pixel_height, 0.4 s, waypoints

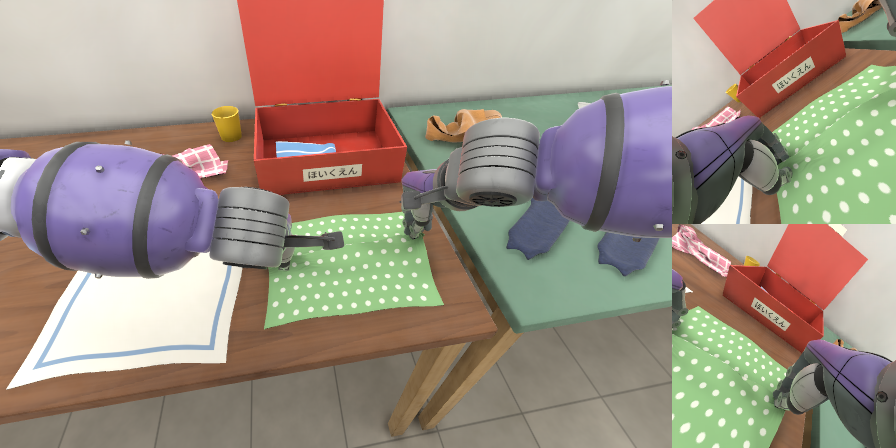R 125 376 357, 0 100 0, -17 0 98, 0, tips 14 38 125, 21 45 124, 3 49 126, -12 47 122. L -85 418 316, 1 100 0, 17 0 -99, 2, tips 16 -43 121, 21 -61 124, 5 -60 124, -12 -59 122. Base. Head 6 46. Camera 433, 0 72 70, 100 0 0

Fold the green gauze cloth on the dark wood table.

R411227057t503516495i499494498m501494498r500500500 L283261017500500500498t500498499i500502500m500501500r500501500
